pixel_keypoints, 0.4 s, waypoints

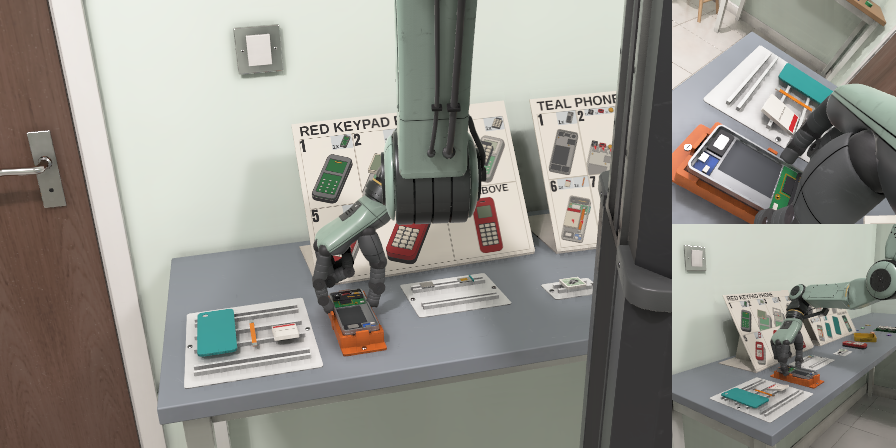R 22 121 1090, 7 96 25, -98 11 -15, 34, tips 20 20 149, 20 91 150, 8 54 76, -14 52 68. Base. Camera 1350, -6 -93 -37

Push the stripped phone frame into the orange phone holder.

R508504500532607501493615499t500492500i500508500m500499506r500498505 B500500500
